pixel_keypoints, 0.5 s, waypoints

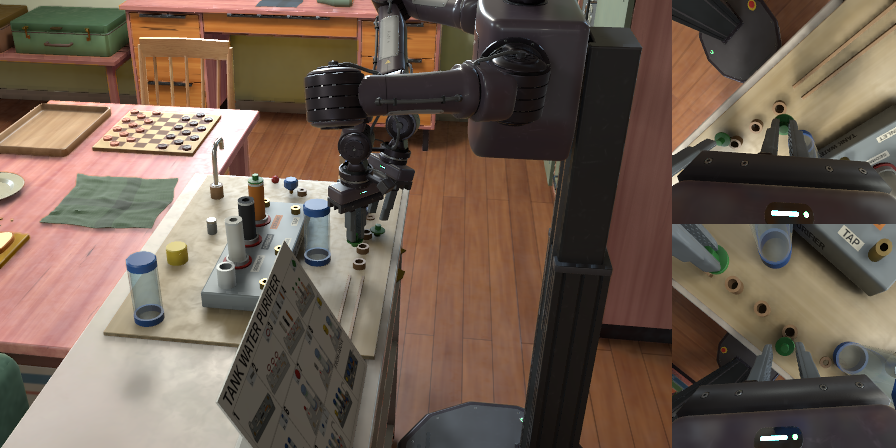R 96 -28 1799, -24 92 32, -59 -40 70, 32. L 41 20 1670, 0 87 49, -80 29 -52, 12. Base. Camera 922, 0 -87 -49

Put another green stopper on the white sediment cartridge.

R555405500 L483371463478455465488450463 B500500500
